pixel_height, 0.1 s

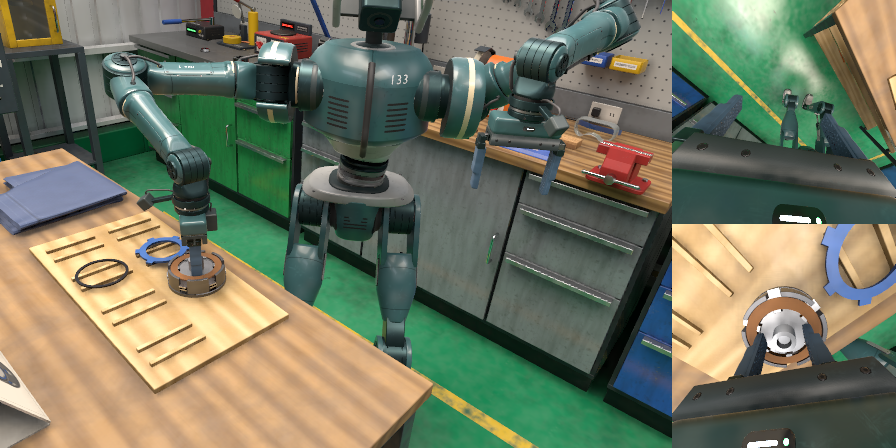R -242 585 858, 0 100 0, -27 0 96, 51. L 328 348 808, 0 100 0, -100 0 7, 110. Base. Camera 644, 3 49 87, 100 -7 0

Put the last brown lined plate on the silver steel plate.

R195262057500500500503 B500500500
